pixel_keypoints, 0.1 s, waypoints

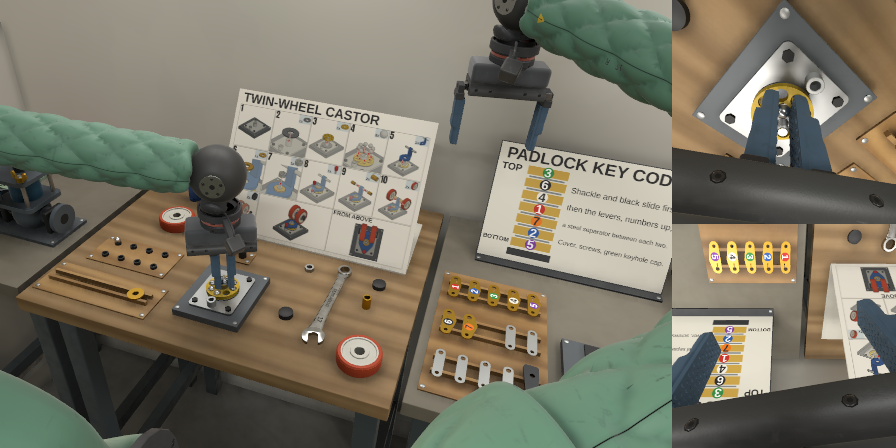R 247 -135 844, -6 83 56, -100 -9 3, 110. L -192 97 920, -7 83 56, -98 6 -20, 11. Base. Camera 665, 6 -83 -56

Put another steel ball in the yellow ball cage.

R671260500694377500612367501 L386506510382592509397590508 B500500500
